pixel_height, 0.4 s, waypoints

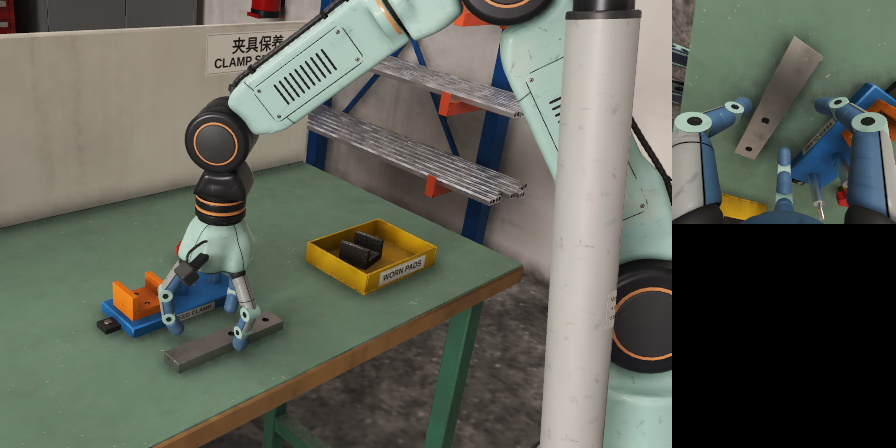R -99 511 783, 1 100 0, -70 0 71, 81, tips 0 -49 147, 41 24 147, -42 24 147. Base. Camera 536, 4 42 91, 99 -11 0

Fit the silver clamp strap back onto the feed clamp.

R215326016500502500486t500508500i493496500m507495500 B500500500
